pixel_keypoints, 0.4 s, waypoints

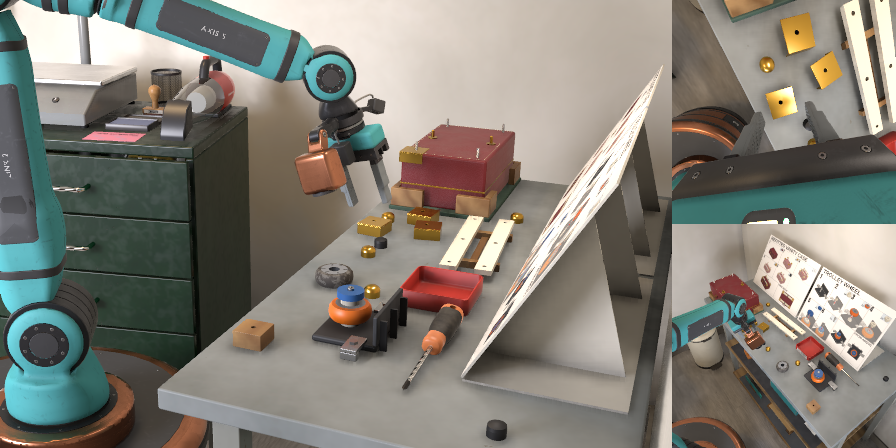R 56 -47 1541, 31 89 35, 83 -7 -56, 57. Camera 1329, 1 -94 -33

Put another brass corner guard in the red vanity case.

R539386511519481507557492511
